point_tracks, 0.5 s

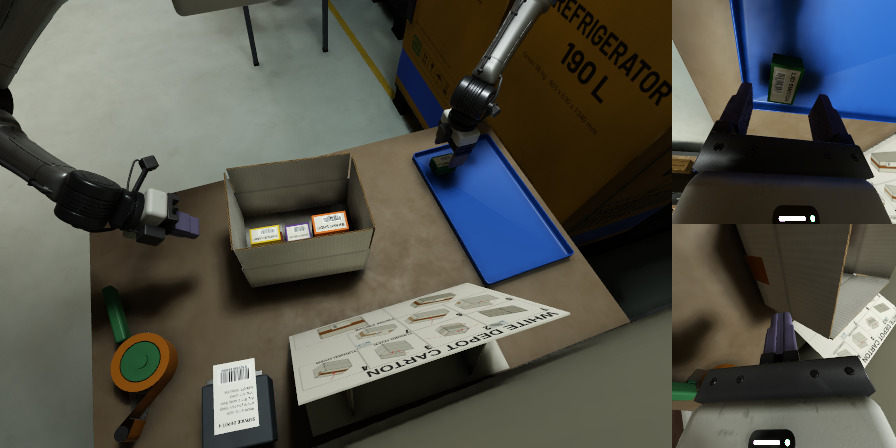R -275 7 703, 64 26 72, 74 -45 -50, 0. L 292 -189 952, -2 49 87, 29 84 -46, 70. Base. Camera 808, 2 -49 -87
0: (123.7, 208.6, 0.616)
1: (187.4, 228.9, 0.708)
2: (193.2, 224.2, 0.698)
10: (463.5, 114.7, 0.847)
11: (456.3, 162.9, 0.931)
12: (441.0, 136.7, 0.973)
base: (0.000, 0.000, 0.000)

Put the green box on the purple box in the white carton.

0: (123.7, 208.7, 0.616)
1: (187.4, 229.0, 0.708)
2: (193.2, 224.3, 0.698)
10: (457.0, 129.2, 0.887)
11: (450.7, 174.1, 0.971)
12: (436.3, 148.4, 1.012)
